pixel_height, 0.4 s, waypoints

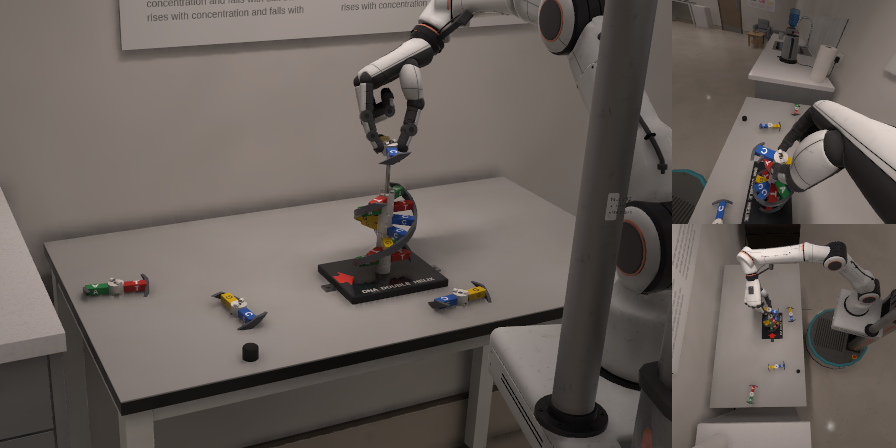R 110 524 1646, 5 91 -41, -99 -2 -17, 11, tips 22 43 176, 23 86 178, 10 64 89, -15 61 79, -31 59 72. Camera 794, 1 38 92, 100 -3 0

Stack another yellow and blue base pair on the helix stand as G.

R386172210500500500489t501516495i502483495m500500500r500500500l501500500
